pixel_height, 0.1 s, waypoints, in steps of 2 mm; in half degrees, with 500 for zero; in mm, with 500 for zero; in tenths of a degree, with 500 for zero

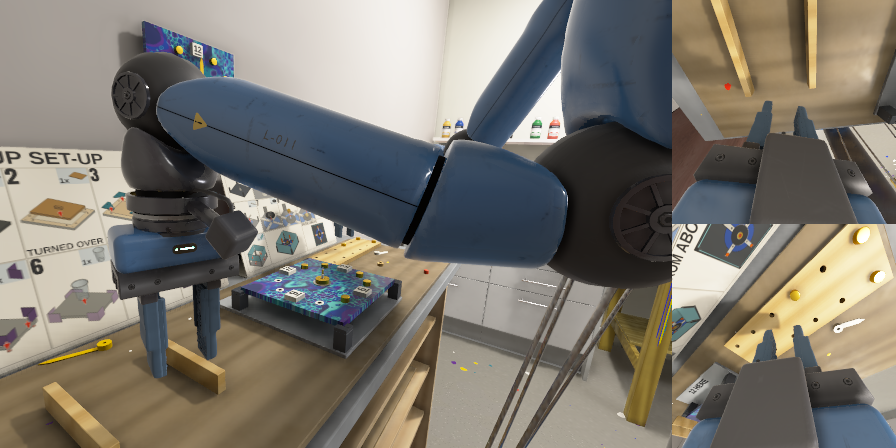R 35 209 880, 0 100 -1, 89 1 46, 28. L -138 188 271, 0 100 0, 76 0 65, 34. Base. Camera 1136, 1 21 98, 100 -5 0

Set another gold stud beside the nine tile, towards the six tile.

R343234454501510500500 L182348475500501500501
